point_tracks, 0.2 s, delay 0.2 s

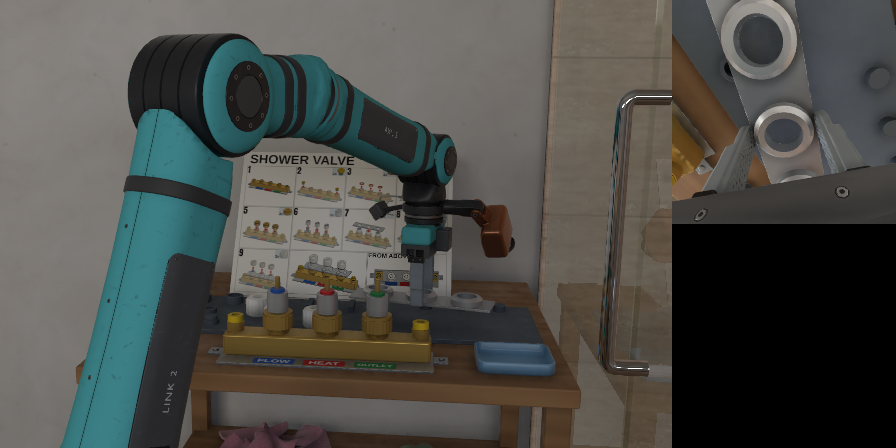R 142 115 1314, -1 98 19, 33 -17 93, 57. Camera 421, 1 -98 -19
0: (422.7, 221.4, 1.292)
1: (415.2, 298.5, 1.278)
2: (425.9, 286.7, 1.350)

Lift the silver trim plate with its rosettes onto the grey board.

0: (438.9, 240.9, 1.323)
1: (431.7, 315.1, 1.316)
2: (441.0, 305.0, 1.375)
